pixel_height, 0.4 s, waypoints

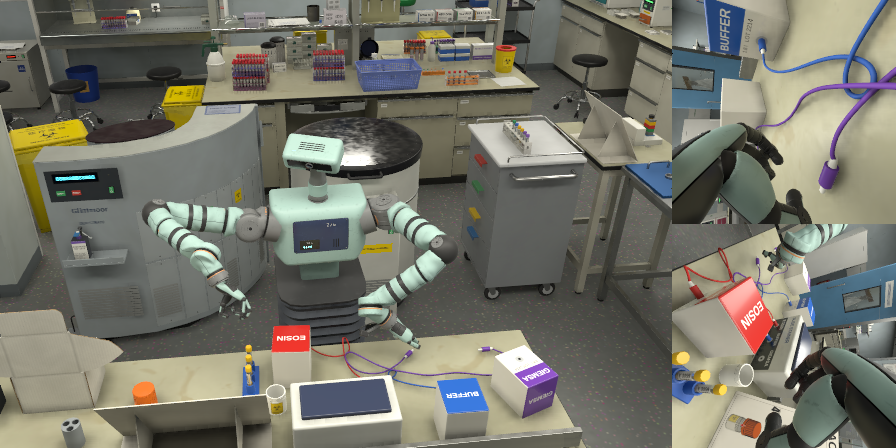R -312 1176 1471, -9 88 -46, 98 0 -20, 19, tips 14 17 90, 14 62 92, 5 36 62. L 226 1372 1588, 37 83 42, -75 0 66, 19, tips 14 -17 90, 14 -62 91, 5 -36 63. Base. Camera 1427, -1 50 87, 100 1 0

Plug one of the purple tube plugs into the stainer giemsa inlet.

R233319251t500500500i500500500m500500500 L408352011500494500492t501495499i501505499m500500499 B500500500
